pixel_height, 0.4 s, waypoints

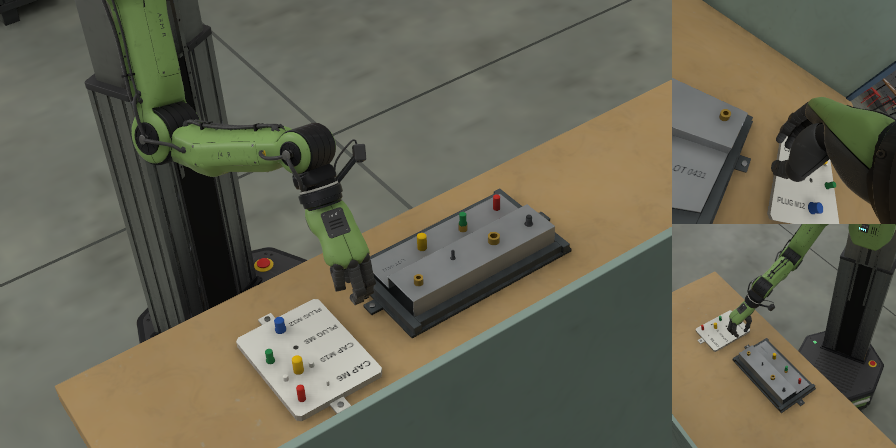R -74 1189 1213, 0 100 1, 38 0 -93, 27, tips 15 26 124, 24 68 125, 6 68 125, -10 40 66. Base. Camera 1271, -6 66 75, 100 8 0

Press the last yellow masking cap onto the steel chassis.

R293344068500552500499t500500500i500499500m500500500r500500500 B500500500
